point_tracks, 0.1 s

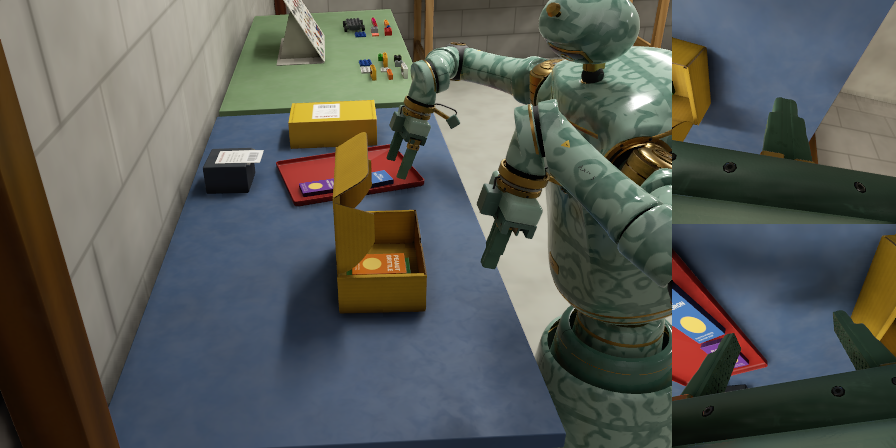R 138 -135 1522, -30 86 43, 15 48 -86, 92. L 231 52 1009, -21 85 48, 2 49 -87, 0. Base. Camera 768, -5 -87 -50
0: (414.5, 114.0, 1.471)
1: (390.7, 153.4, 1.570)
2: (402.0, 173.4, 1.473)
10: (516.7, 187.7, 0.952)
11: (490.7, 261.6, 1.000)
12: (487.7, 254.4, 1.018)
base: (0.000, 0.000, 0.000)

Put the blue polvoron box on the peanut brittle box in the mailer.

0: (411.3, 105.4, 1.516)
1: (387.5, 144.5, 1.614)
2: (400.8, 163.4, 1.518)
10: (516.8, 187.6, 0.951)
11: (490.8, 261.5, 1.000)
12: (487.8, 254.4, 1.017)
